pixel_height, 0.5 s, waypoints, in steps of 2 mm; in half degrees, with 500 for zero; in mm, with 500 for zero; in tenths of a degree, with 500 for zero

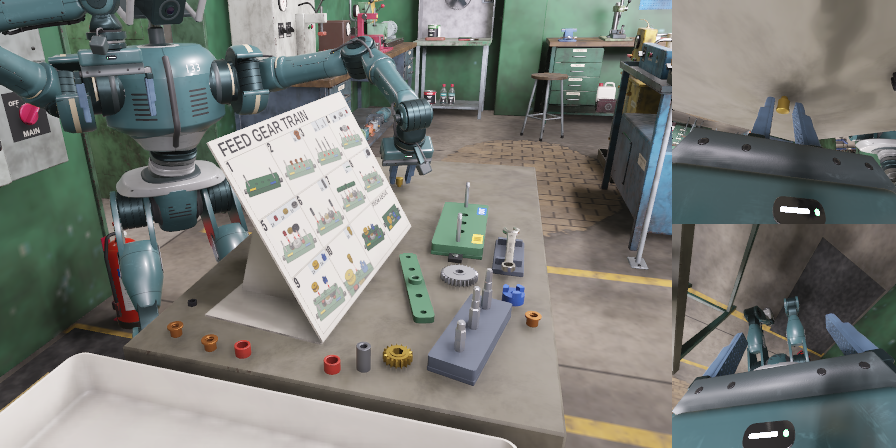R -433 190 1041, 0 100 0, -90 0 -43, 110. L 145 389 1194, -6 83 55, -100 0 -10, 26. Base. Camera 1274, -1 39 92, 100 2 0

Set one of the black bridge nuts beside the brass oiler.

R120112542 L397167455 B501500500
